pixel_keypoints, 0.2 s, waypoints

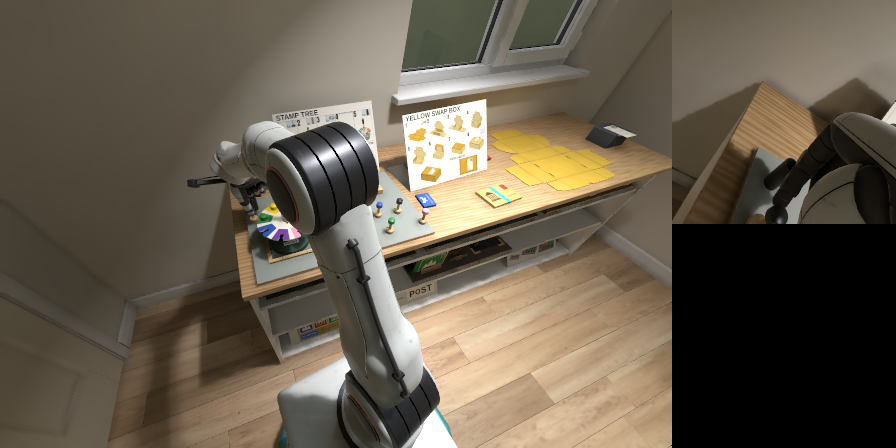R -293 -59 884, 0 69 73, -21 -71 67, 6, tips 21 45 176, 23 83 178, 9 61 101, -14 57 90, -30 56 81. Camera 688, 0 -69 -72

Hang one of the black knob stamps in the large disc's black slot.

R406411472415459479415454471t502518495i502485495m500500496r500500496l501501499
